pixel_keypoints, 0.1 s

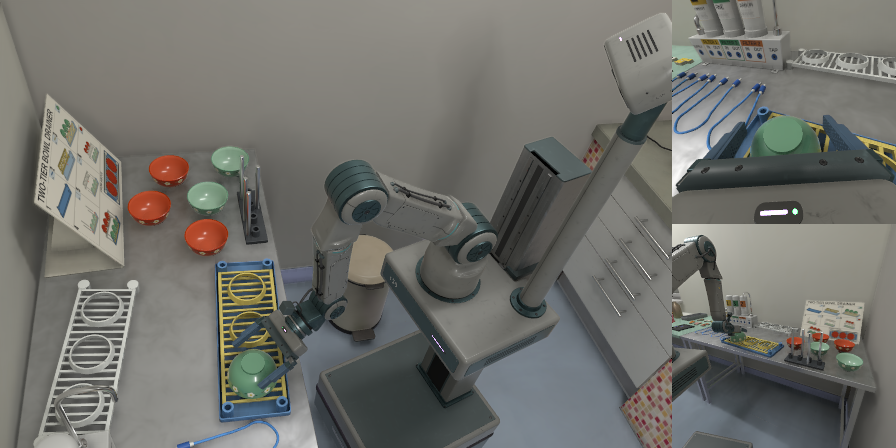R -192 313 1284, -78 61 -10, -57 -64 51, 110. Base. Camera 2047, 11 -68 -72

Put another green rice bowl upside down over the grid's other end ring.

R454638479425723488398653484 B500500500
